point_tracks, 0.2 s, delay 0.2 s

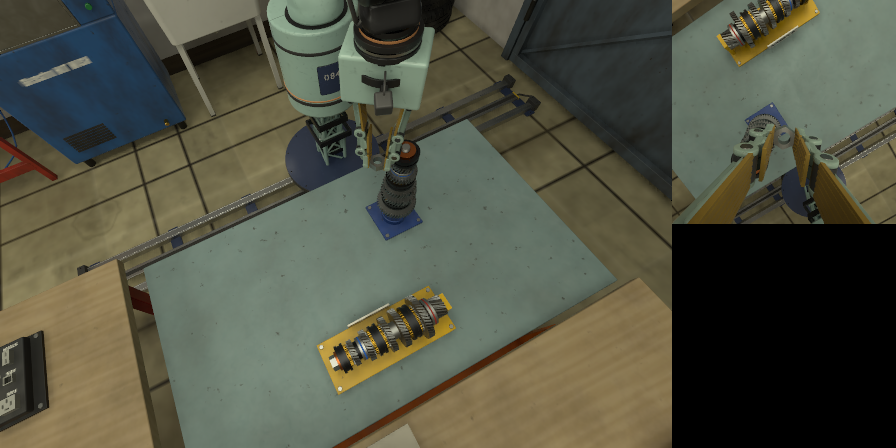R 83 -135 647, 6 45 89, -97 -19 16, 29. Camera 1618, -7 -43 -90
0: (380.8, 108.7, 0.540)
1: (389.4, 156.8, 0.643)
2: (365.0, 153.0, 0.651)

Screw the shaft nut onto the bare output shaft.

0: (413.4, 84.2, 0.543)
1: (414.3, 133.3, 0.649)
2: (395.2, 133.5, 0.653)
